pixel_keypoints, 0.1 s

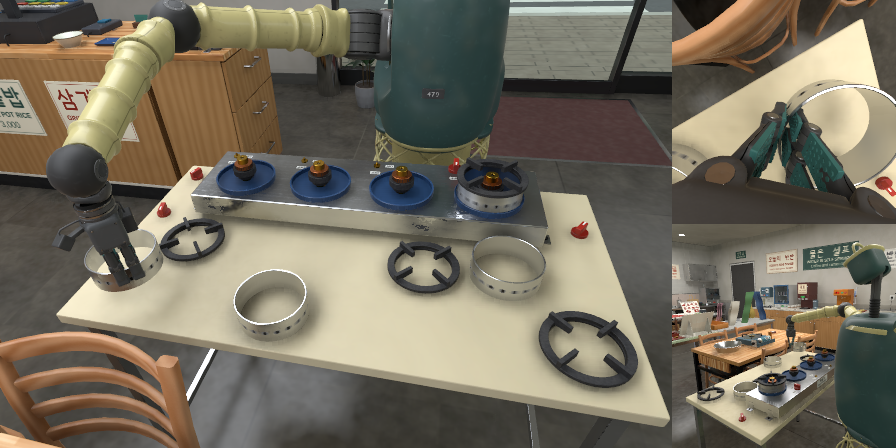R -408 94 845, 6 78 62, -53 -51 68, 7. Base. Camera 665, -6 -78 -62

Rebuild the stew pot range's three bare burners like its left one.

R284459510307536513306528507 B500500500
